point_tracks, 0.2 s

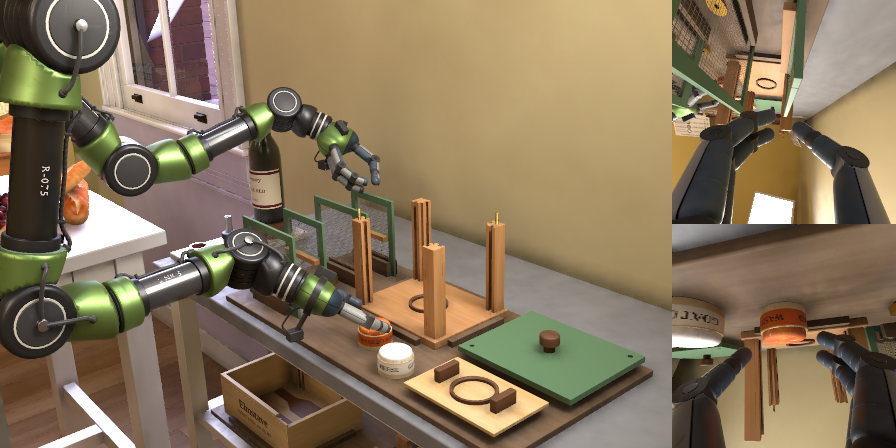R 50 155 1386, 71 37 60, -54 -26 80, 71, tips 0 -44 145, 12 44 147, -12 44 147. L 62 -87 1662, 52 75 -41, 79 -25 56, 18, tips 0 18 146, 12 -17 147, -12 -17 147. Base. Camera 688, -6 -94 -34
0: (312.8, 293.4, 1.314)
1: (380.9, 325.8, 1.349)
2: (350.0, 306.7, 1.422)
3: (0.000, -0.044, 0.145)
4: (0.012, 0.044, 0.147)
5: (-0.012, 0.044, 0.147)
10: (334.6, 137.6, 1.712)
11: (373.2, 177.6, 1.673)
12: (358.6, 181.7, 1.651)
13: (0.000, 0.018, 0.146)
14: (0.012, -0.017, 0.147)
15: (-0.012, -0.017, 0.147)
base: (0.000, 0.000, 0.000)

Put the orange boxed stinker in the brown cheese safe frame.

0: (320.9, 304.7, 1.328)
1: (387.0, 335.9, 1.366)
2: (358.0, 317.6, 1.434)
3: (0.000, -0.041, 0.145)
4: (0.012, 0.041, 0.147)
5: (-0.012, 0.041, 0.147)
10: (335.0, 137.8, 1.712)
11: (373.6, 177.8, 1.673)
12: (358.9, 181.9, 1.652)
